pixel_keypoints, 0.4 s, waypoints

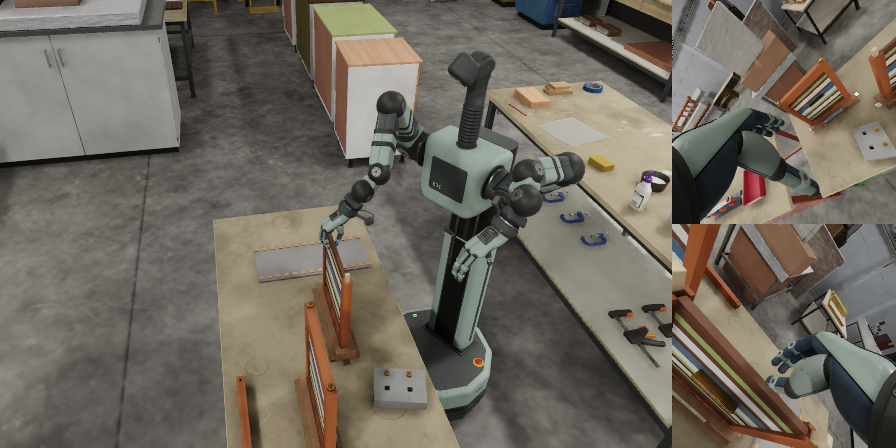R -13 63 1684, -3 80 60, -96 14 -24, 12, tips 13 26 105, 21 51 106, 5 51 106, -9 36 47. L 327 104 1268, -1 79 61, 92 -23 32, 81, tips 13 10 103, 18 -89 104, 3 -89 105, -11 -90 102. Base. Camera 1422, 2 -79 -61

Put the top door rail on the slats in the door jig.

R472462529481505531464512523t500486500i500516500m500516500r501498507 L643503501651554500616570501 B500500500
